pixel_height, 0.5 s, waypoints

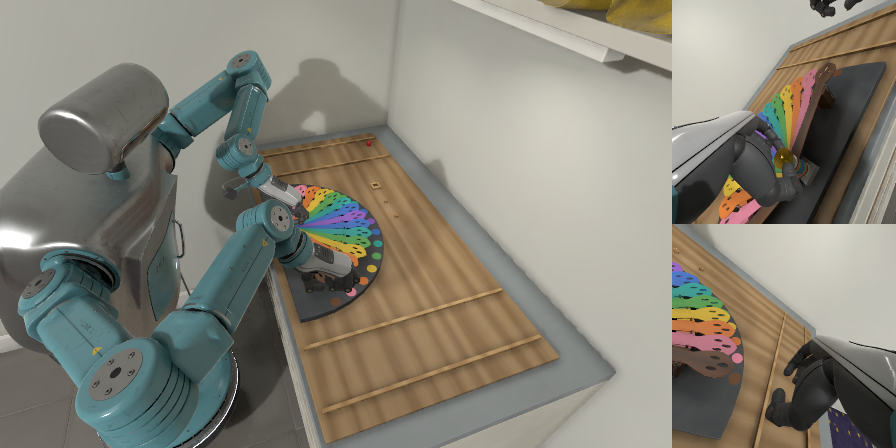R -5 596 463, 0 100 0, 100 0 6, 13, tips 17 27 107, 17 67 108, 6 43 74. L -116 643 712, 0 100 0, -100 0 6, 11, tips 18 -29 106, 18 -65 108, 6 -45 63. Base. Camera 719, 1 67 74, 100 -1 0

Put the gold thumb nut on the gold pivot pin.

R329291123500499500500t500500500i500500500m500500500 L288223077499605500489t500497498i501506498m500501501 B500500500
